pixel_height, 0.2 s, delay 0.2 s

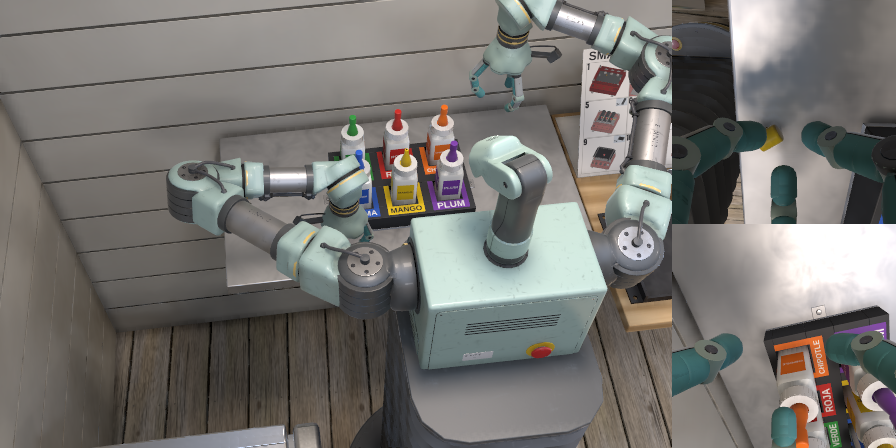R 315 1260 1229, -1 100 1, -60 0 -80, 60, tips 0 -38 146, 33 19 146, -33 19 146. L -11 1459 978, 0 100 0, -63 0 78, 27, tips 0 22 146, 19 -11 146, -19 -11 146. Base. Camera 1497, -2 81 58, 100 2 0

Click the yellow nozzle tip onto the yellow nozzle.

R499092237500500500501t500499500i500500500m500500500 L345254017500500500501t500501500i501500500m499500500 B500500500
